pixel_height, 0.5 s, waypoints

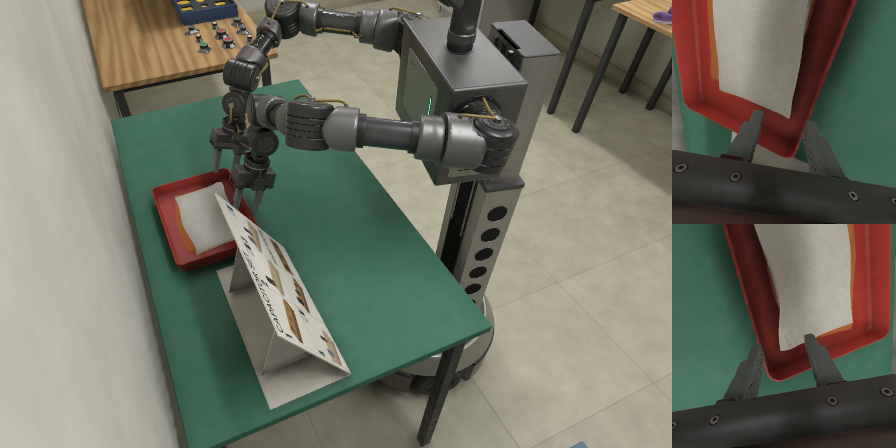R -330 948 1168, -28 92 -27, -83 -37 -41, 47. L -246 947 998, -29 92 -26, 83 38 41, 46. Base. Camera 1032, 0 71 70, 100 0 0

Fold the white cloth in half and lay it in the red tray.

R254140150519502482554 L278179150519502481554 B500500500
